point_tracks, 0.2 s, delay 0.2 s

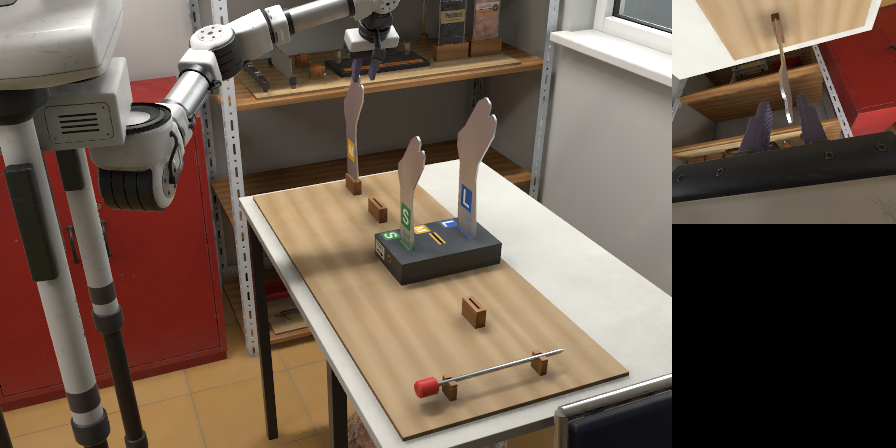R 64 -341 1692, -13 59 80, -94 18 -29, 30. Base. Camera 827, -3 -88 -47
0: (371.8, 32.3, 1.596)
1: (372.9, 72.6, 1.699)
2: (352.7, 75.2, 1.685)
base: (0.000, 0.000, 0.000)

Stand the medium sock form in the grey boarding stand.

0: (371.3, 34.9, 1.601)
1: (372.5, 75.0, 1.704)
2: (352.3, 77.6, 1.690)
